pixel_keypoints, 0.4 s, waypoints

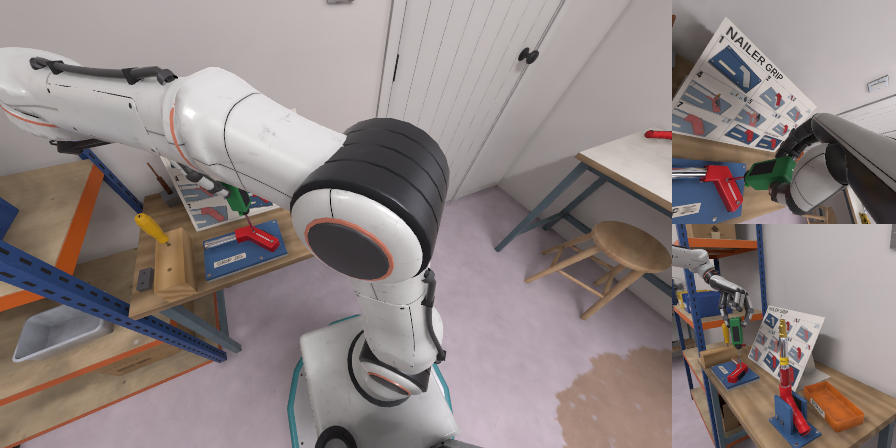R -256 -101 552, 35 61 71, 16 -78 60, 36, tips 21 38 176, 33 95 178, 9 95 178, -14 60 79, -31 59 72. Base. Camera 615, 0 -62 -78

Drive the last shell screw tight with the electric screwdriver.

R354373505390446513397430496t505534489i499482495m499484494r500500500l501500500 B500500500
